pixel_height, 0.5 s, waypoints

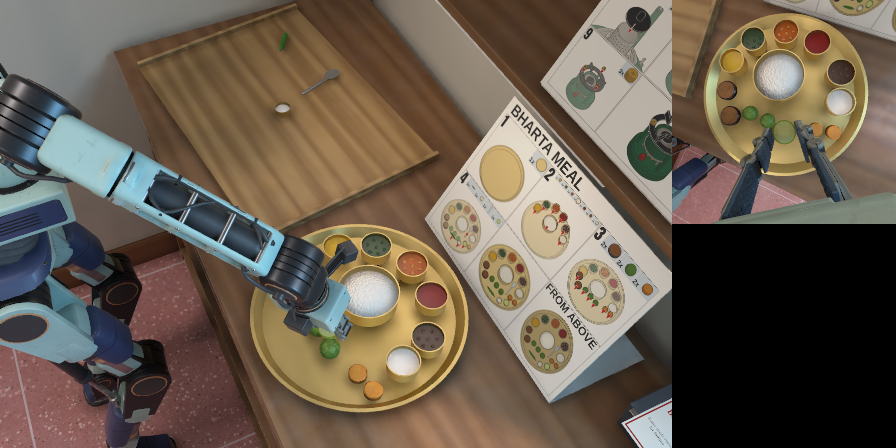R -20 1047 618, 14 95 27, 88 0 -48, 38. Base. Camera 1151, -1 79 62, 100 1 0

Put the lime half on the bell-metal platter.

R334376051500504500498 B500500500
